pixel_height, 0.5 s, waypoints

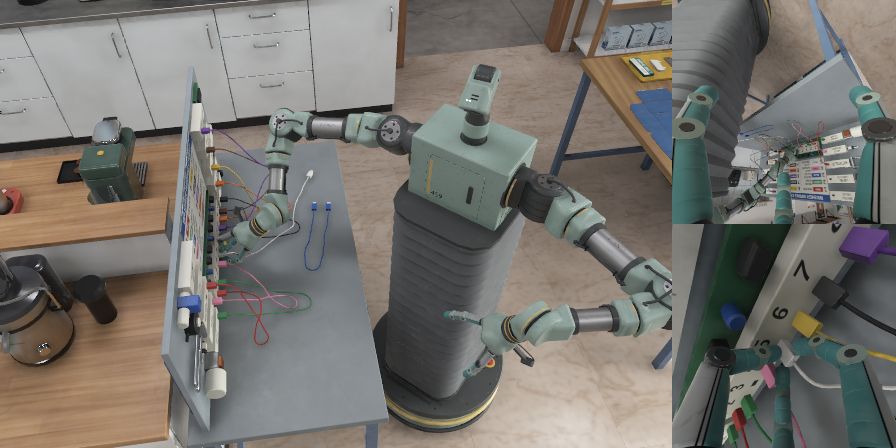R -416 1394 1143, -77 63 -10, 63 78 8, 20, tips 0 -12 141, 19 9 143, -20 9 142. L 287 1205 694, -41 85 34, -22 27 -94, 142, tips 0 82 147, 71 -41 147, -71 -41 147. Base. Camera 1491, -3 74 67, 100 4 0

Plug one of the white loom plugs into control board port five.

R223251096500500500489t500503500i494488501m506488502 L471339286 B500500500
